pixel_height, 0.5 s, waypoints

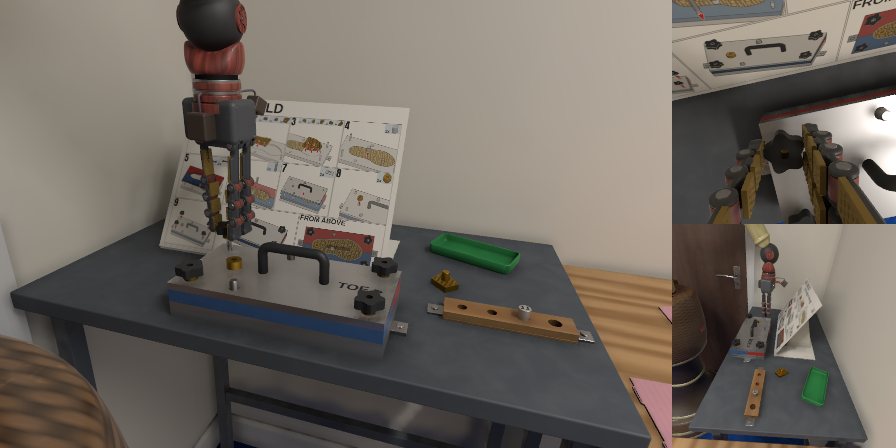R -159 220 587, 1 100 1, 90 0 -44, 33. Camera 320, 1 35 94, 100 -3 0

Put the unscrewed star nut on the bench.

R204214106500607501490
